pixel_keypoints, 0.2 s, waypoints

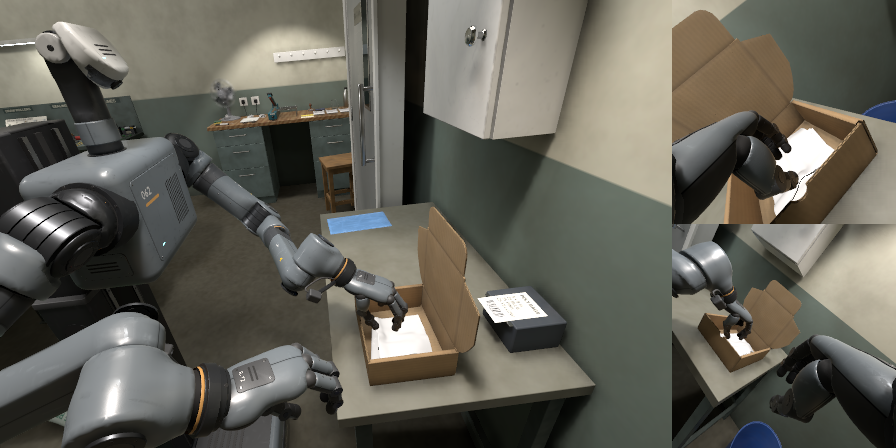R -40 235 417, 38 73 57, 80 -57 19, 28, tips 16 25 124, 26 69 125, 6 69 124, -15 70 121. L 108 220 686, 29 87 41, -94 17 30, 28, tips 17 -25 123, 26 -69 125, 6 -69 124, -13 -40 67. Base. Camera 589, -8 -88 -47

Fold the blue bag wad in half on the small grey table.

R424692500454776499485738501t500500500i500500500m500500500r500500500 L535561482534628488558627487t500501500i500499500m500499500r500500500 B500500500
